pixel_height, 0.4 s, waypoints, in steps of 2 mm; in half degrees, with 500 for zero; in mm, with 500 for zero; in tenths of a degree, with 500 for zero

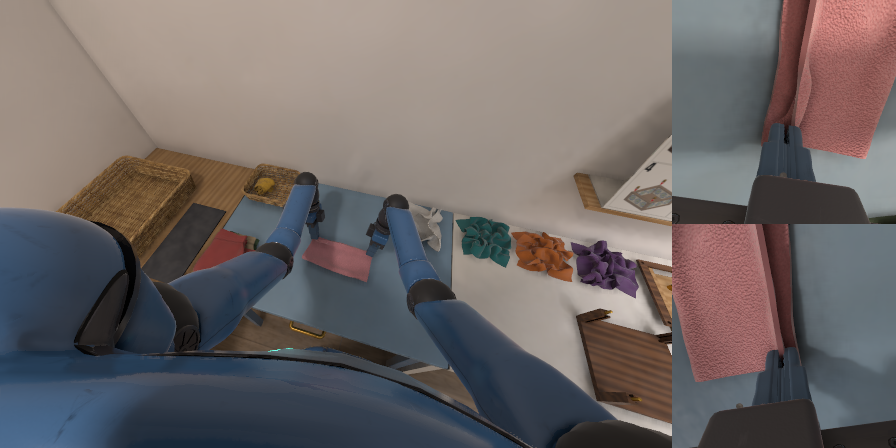R 128 803 413, -26 94 -23, 30 31 90, 3. L -82 803 485, 7 94 -34, -30 -31 -90, 2. Base. Camera 1610, 0 83 56, 100 0 0

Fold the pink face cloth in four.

R370248406500500500518 L315232406500500500518 B500500500
